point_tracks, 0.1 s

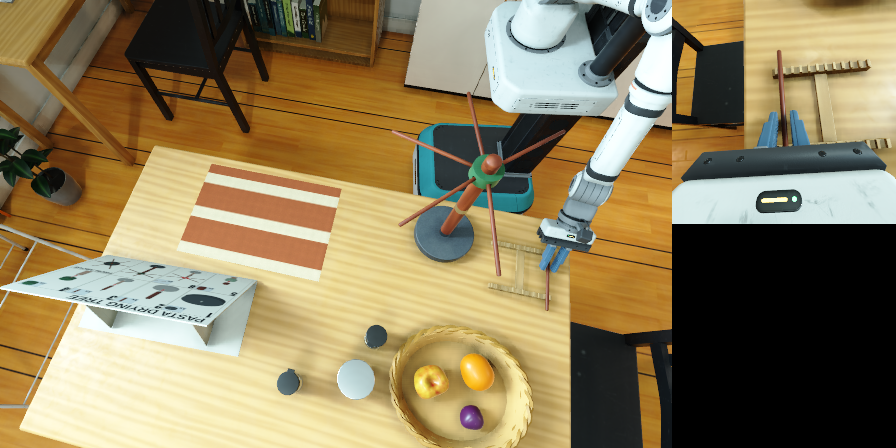R 549 108 968, -12 85 52, -97 -20 10, 17. Base. Camera 1719, -2 -38 -93
0: (568.8, 225.8, 0.905)
1: (555.3, 266.5, 0.966)
2: (540.6, 263.4, 0.970)
base: (0.000, 0.000, 0.000)

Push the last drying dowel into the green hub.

0: (568.8, 225.3, 0.905)
1: (551.9, 265.3, 0.966)
2: (543.9, 263.7, 0.968)
